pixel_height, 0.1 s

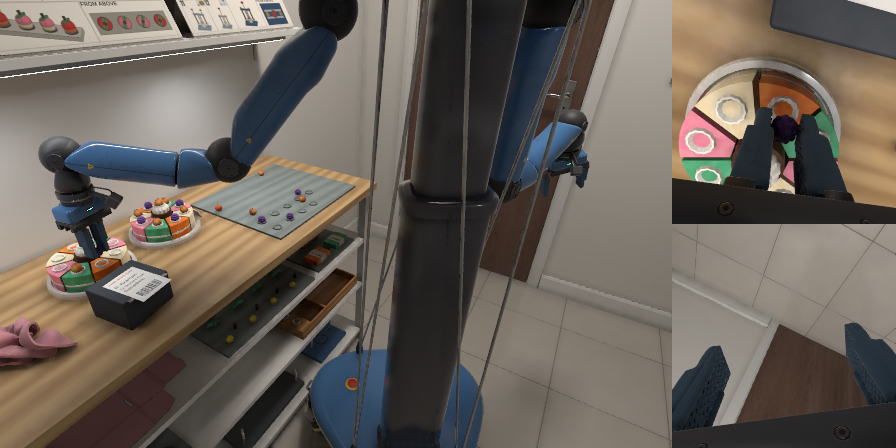R 687 508 1088, 28 93 23, -96 29 -1, 94. L -543 502 742, 0 100 0, -36 0 -93, 21. Base. Camera 603, 0 51 86, 100 0 0

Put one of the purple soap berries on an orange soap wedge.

R561186095 L098253086500500500494 B500500500
